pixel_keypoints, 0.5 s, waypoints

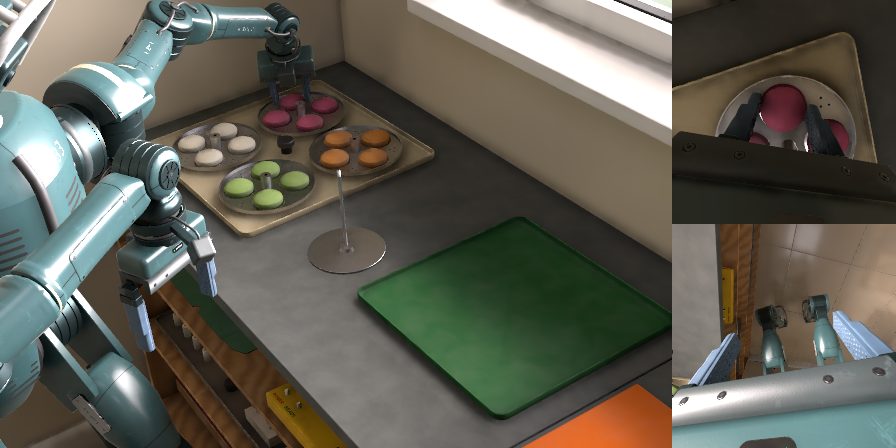R -196 110 1364, 9 83 56, -55 51 -67, 110. L -92 -263 2271, 8 58 81, 99 -11 -2, 53. Base. Camera 1824, -9 -83 -55

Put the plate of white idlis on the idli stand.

L448241497475299497434305497 B500500500
